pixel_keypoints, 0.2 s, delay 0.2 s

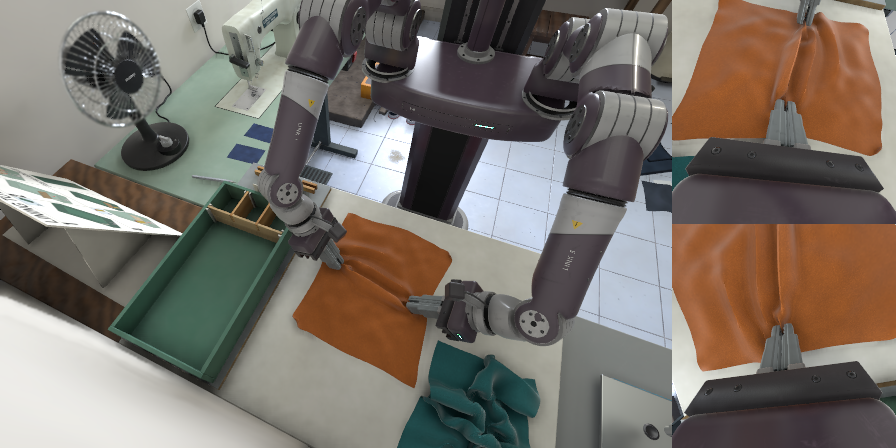R -3 80 710, 42 65 63, -45 75 -47, 4. L 158 159 649, -64 10 76, 45 -75 48, 3. Base. Camera 657, -4 -54 -84

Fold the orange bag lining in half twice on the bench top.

R469491467499538473492556469 L644622460585604468581624463 B500500500
